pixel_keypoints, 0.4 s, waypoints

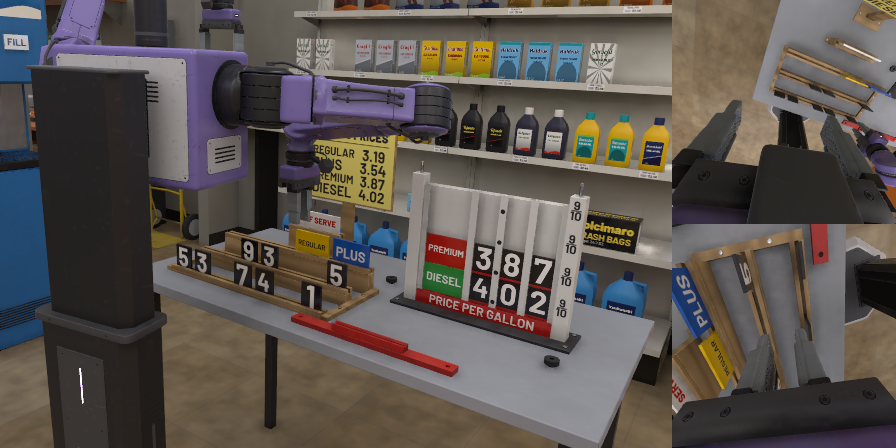R -86 -17 1392, -3 97 26, -57 19 -80, 26. L -312 -456 1625, -4 96 26, 91 15 -39, 94. Base. Camera 558, 4 -96 -26

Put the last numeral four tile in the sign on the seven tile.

R431464518437534518423540519 L385181500
